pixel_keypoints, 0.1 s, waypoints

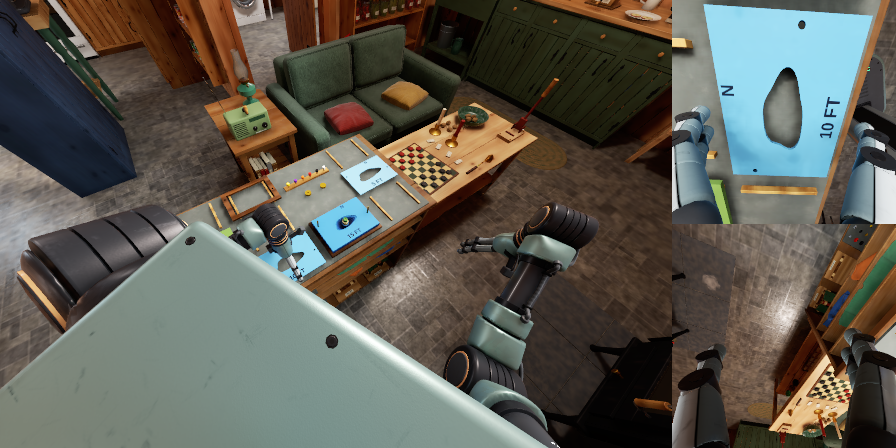R 428 100 621, 8 41 91, -85 -45 28, 126, tips 0 -75 146, 12 74 147, -12 74 147. L -164 118 764, 0 53 85, 56 70 -44, 126, tips 0 86 139, 12 -85 140, -12 -85 140. Base. Head 32 58. Camera 757, 0 -53 -85

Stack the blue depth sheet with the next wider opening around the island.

R680531501680572500626533500t500500500i500500500m500500500 L444526500462575501442526500t500500500i500500500m500500500 B500500500 E499500
